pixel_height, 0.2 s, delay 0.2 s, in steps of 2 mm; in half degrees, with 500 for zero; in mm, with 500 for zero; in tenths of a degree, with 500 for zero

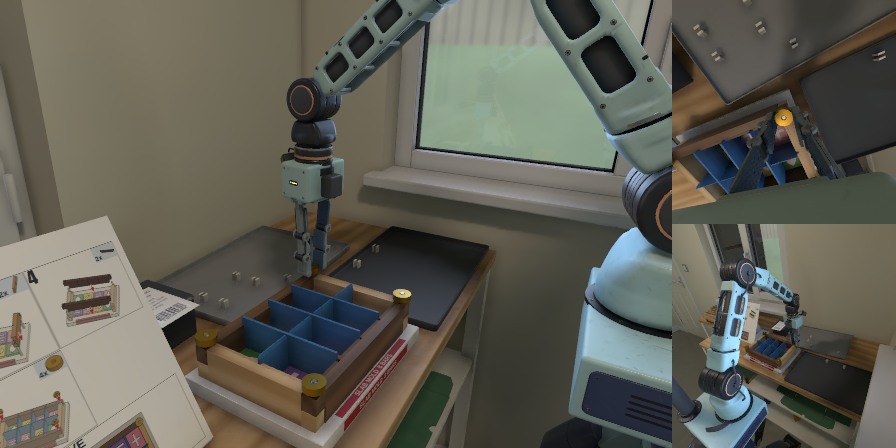R -35 353 764, -1 100 -1, 63 1 78, 28. Base. Camera 1237, 1 35 94, 100 -2 0

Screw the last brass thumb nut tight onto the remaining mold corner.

R311260441499605499498 B500500500
